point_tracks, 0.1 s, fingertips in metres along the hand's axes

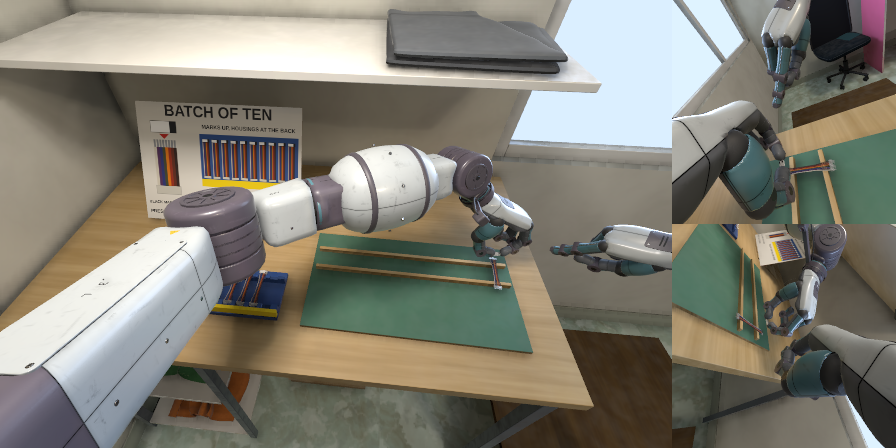R 542 79 677, 10 34 94, -80 -54 28, 0, tips 45 96 117, 40 131 153, 8 50 80. L 365 69 742, 6 76 64, -99 12 -5, 3, tips 24 -41 133, 27 -73 136, 9 -55 79. Base. Head 0 46. Camera 630, 0 -70 -72
0: (640.0, 245.4, 0.564)
1: (599.8, 263.8, 0.674)
2: (590.1, 258.4, 0.680)
3 thumb: (0.045, 0.096, 0.117)
4 index: (0.040, 0.131, 0.153)
5 middle: (0.008, 0.050, 0.080)
10: (509.7, 211.8, 0.665)
11: (489.8, 253.7, 0.741)
12: (499.5, 252.4, 0.742)
13 thumb: (0.024, -0.041, 0.133)
14 index: (0.027, -0.073, 0.136)
15 middle: (0.009, -0.055, 0.079)
base: (0.000, 0.000, 0.000)
head: (-0.001, 0.798)

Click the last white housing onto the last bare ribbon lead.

0: (614.4, 244.6, 0.572)
1: (579.2, 263.0, 0.682)
2: (569.8, 257.5, 0.687)
3 thumb: (0.044, 0.096, 0.118)
4 index: (0.040, 0.135, 0.151)
10: (505.4, 205.9, 0.700)
11: (487.4, 246.9, 0.775)
12: (495.9, 246.5, 0.774)
13 thumb: (0.025, -0.048, 0.131)
14 index: (0.028, -0.067, 0.132)
